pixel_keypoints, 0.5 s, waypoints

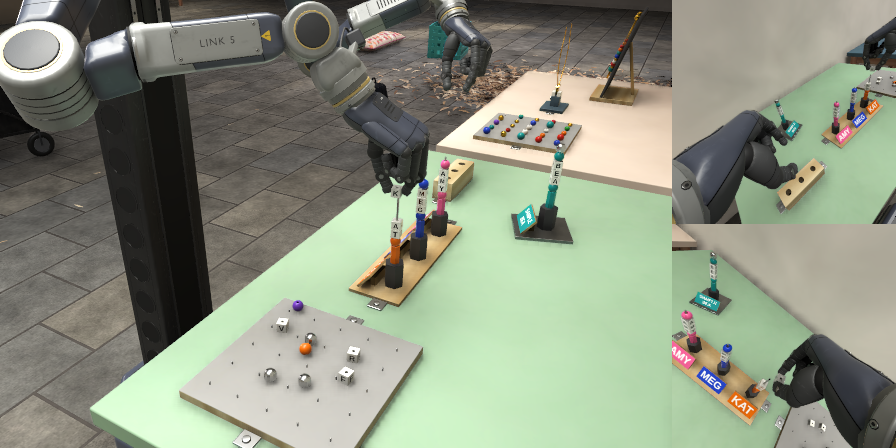R 87 -53 792, 4 82 58, 94 16 -29, 4, tips 15 32 124, 16 58 126, 6 44 71, -10 41 63, -22 40 58. L 241 -277 1131, -21 97 11, -63 -22 74, 18, tips 15 -23 124, 15 -71 126, 6 -43 74, -10 -40 66, -21 -39 59. Base. Camera 487, 0 -88 -47

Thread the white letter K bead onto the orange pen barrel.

R564328520556445518569448519t501504499i500497499m500500500r500499501l500500500 L634199501611290502628291499t500500500i500501499m500500500r500500500l500500500 B500500500
